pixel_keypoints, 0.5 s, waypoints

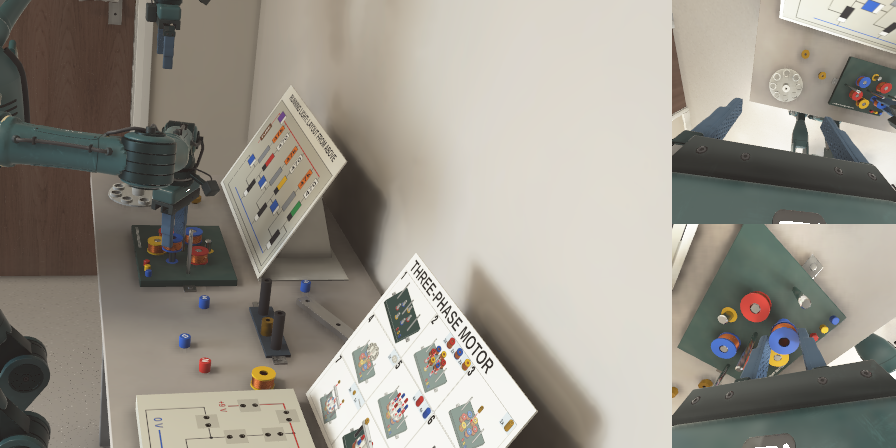R -324 25 1876, -13 90 41, -34 34 -88, 39. L -383 -376 2106, -13 90 41, 27 43 -86, 110. Base. Camera 896, 13 -90 -41

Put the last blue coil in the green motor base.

R343436501345513499332526503 B500500500
